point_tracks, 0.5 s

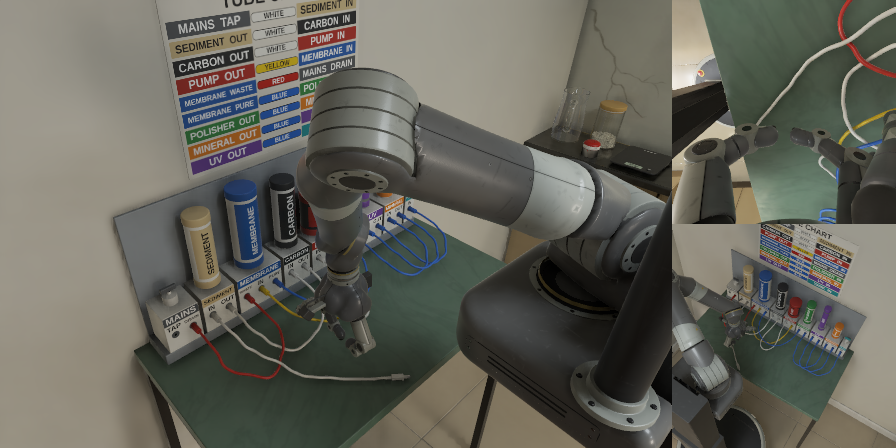R 20 244 1010, 3 83 55, -59 -43 68, 13, tips 0 -19 158, 30 124 157, 0 17 160, -30 125 157. Base. Camera 1715, 0 -84 -55
0: (343.3, 297.3, 0.944)
1: (349.6, 345.3, 0.999)
2: (340.0, 335.7, 1.022)
3: (0.000, -0.019, 0.158)
4: (0.030, 0.124, 0.157)
5: (0.000, 0.017, 0.160)
6: (-0.030, 0.125, 0.157)
base: (0.000, 0.000, 0.000)

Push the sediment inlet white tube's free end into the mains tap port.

0: (383.1, 306.9, 0.940)
1: (381.8, 356.3, 0.992)
2: (378.7, 344.0, 1.020)
3: (0.000, -0.019, 0.157)
4: (0.030, 0.125, 0.157)
5: (0.000, 0.017, 0.159)
